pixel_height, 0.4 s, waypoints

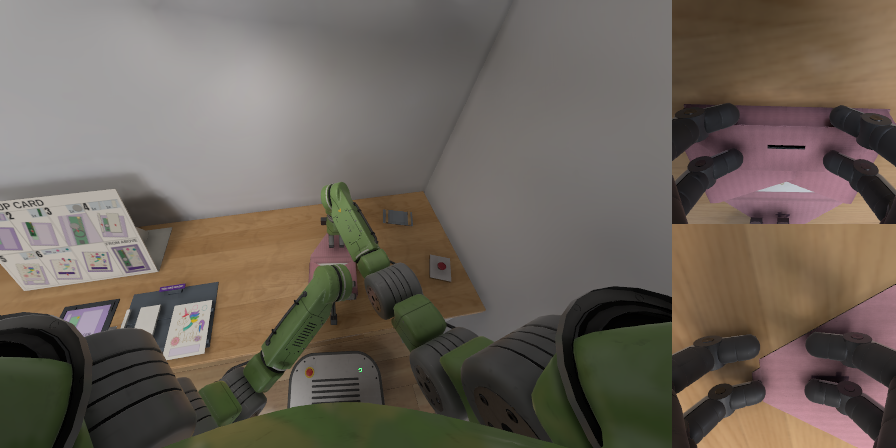R 1 744 458, 0 100 6, 3 6 -100, 28, tips 18 -22 130, 18 22 131, -18 22 131, -18 -21 130. L -9 722 237, 0 97 24, -100 0 -2, 61, tips 19 38 139, 18 -38 139, -18 -38 139, -18 38 138. Base. Head -2 55. Camera 745, 0 82 57, 100 0 0

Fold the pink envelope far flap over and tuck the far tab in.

R335234005491500500499t501500501i500501500m500500500r500500500 L332292018499500500499i500501500m500498500r500501501 E500499
